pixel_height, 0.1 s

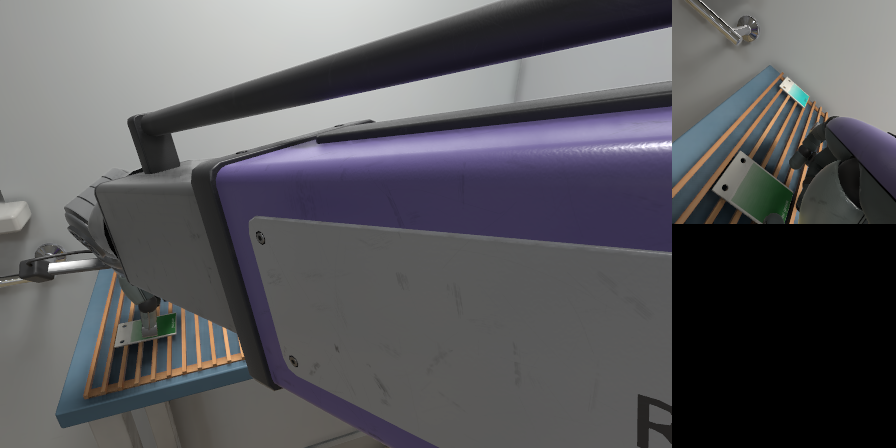R -253 363 448, 0 100 1, -32 -1 95, 25, tips 16 17 106, 16 79 106, 7 36 87, -9 31 78, -18 32 70. Base. Camera 396, 0 45 89, 100 1 0

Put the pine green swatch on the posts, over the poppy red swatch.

R152319024500500500501t500500501i500500500m500500500r501501499l500501500 B500500500
